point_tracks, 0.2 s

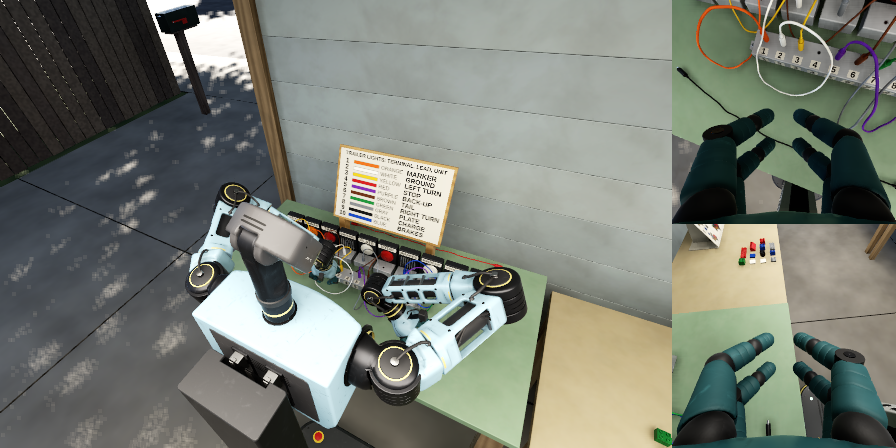R 254 333 953, 67 73 11, -56 60 -57, 19, tips 19 -18 131, 19 18 131, -19 18 131, -19 -17 131. L -38 188 1266, 1 45 89, 98 19 -11, 19, tips 19 17 131, 19 -18 131, -19 -18 131, -19 18 131. Base. Camera 1154, -9 -75 -66
0: (400.3, 315.2, 0.939)
1: (432.1, 340.6, 0.964)
2: (426.2, 352.3, 0.941)
3: (0.019, -0.018, 0.131)
4: (0.019, 0.018, 0.131)
5: (-0.019, 0.018, 0.131)
6: (-0.019, -0.017, 0.131)
10: (322.9, 263.6, 1.159)
11: (329.7, 276.5, 1.264)
12: (319.2, 274.2, 1.268)
13: (0.019, 0.017, 0.131)
14: (0.019, -0.018, 0.131)
15: (-0.019, -0.018, 0.131)
16: (-0.019, 0.018, 0.131)
base: (0.000, 0.000, 0.000)

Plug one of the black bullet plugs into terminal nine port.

0: (390.7, 317.0, 0.963)
1: (424.4, 341.3, 0.980)
2: (418.5, 352.9, 0.957)
4: (0.019, 0.017, 0.131)
6: (-0.019, -0.018, 0.131)
10: (312.0, 263.5, 1.176)
11: (317.1, 270.7, 1.290)
12: (306.5, 269.6, 1.289)
13: (0.019, 0.018, 0.131)
15: (-0.019, -0.018, 0.132)
